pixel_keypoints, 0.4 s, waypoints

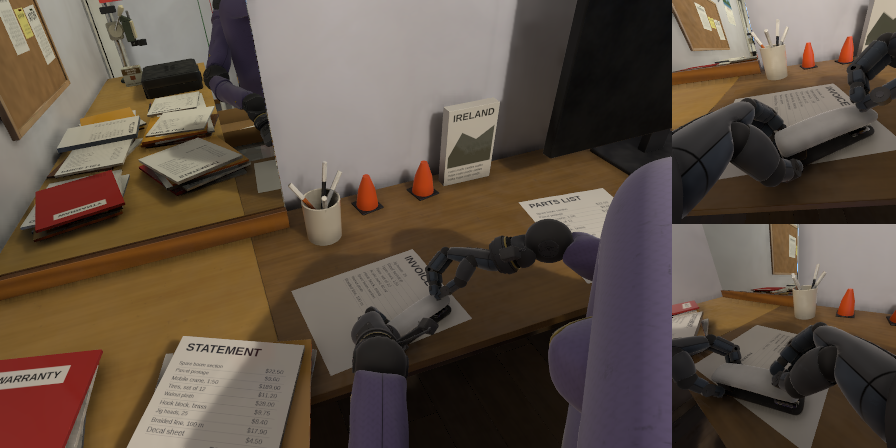R 181 118 817, -55 82 16, -57 -50 65, 0, tips 17 33 105, 26 40 103, 7 40 103. L 97 196 795, 48 43 77, 57 51 -64, 27, tips 18 -17 105, 26 -59 106, 7 -59 106. Camera 668, -8 -79 -61

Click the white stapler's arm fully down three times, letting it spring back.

R639506486604596485596586486t500505499i500503502m500504503 L523640505560679508549660497t499494499i500505498m500503499
